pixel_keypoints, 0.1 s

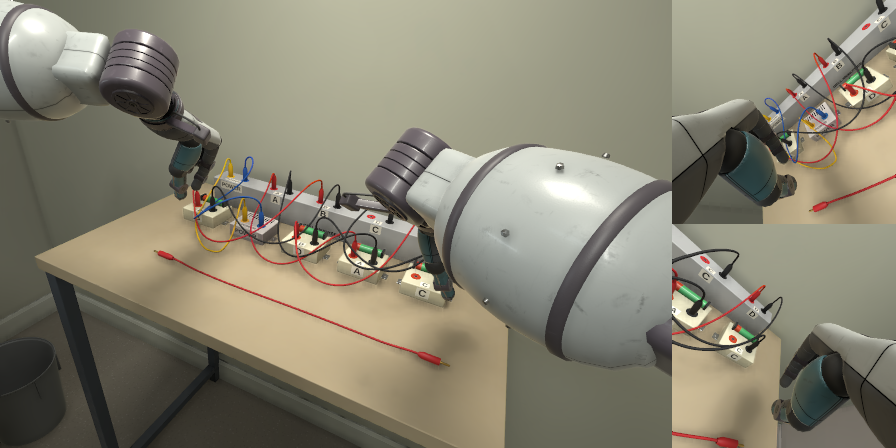R 186 90 603, 21 89 41, 60 -45 67, 10, tips 21 37 153, 23 79 155, 9 55 92. L -276 -72 710, -35 75 57, -31 48 -82, 9, tips 21 -37 153, 24 -79 155, 9 -54 93. Base. Camera 483, 11 -87 -48

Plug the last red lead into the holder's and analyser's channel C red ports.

R581515514601623486608603494t500500500i500500500m500500500 L347409506322481507335469513t500500500i501500499m500500500 B500500500
